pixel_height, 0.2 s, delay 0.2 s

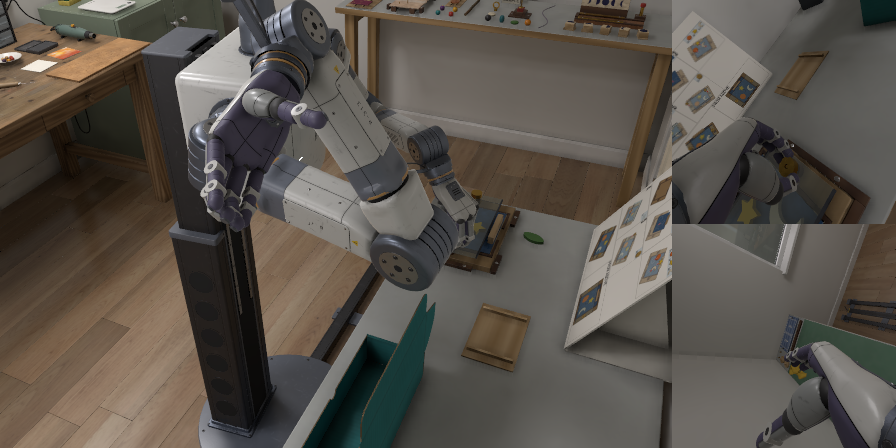R -71 295 500, 39 -5 -92, -77 53 -36, 96, tips 15 -12 123, 21 106 124, 4 106 125, -13 107 122, -28 104 102. L 238 888 1140, 1 100 1, -62 -1 79, 20, tips 17 -29 124, 23 -63 125, 6 -63 125, -10 -40 62, -21 -39 56. Base. Camera 940, -2 59 81, 100 3 0

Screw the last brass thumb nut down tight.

R266161644500500500500 L451239052500605501485t499483495i499507498m499509496r500499496l500499497 B500500500
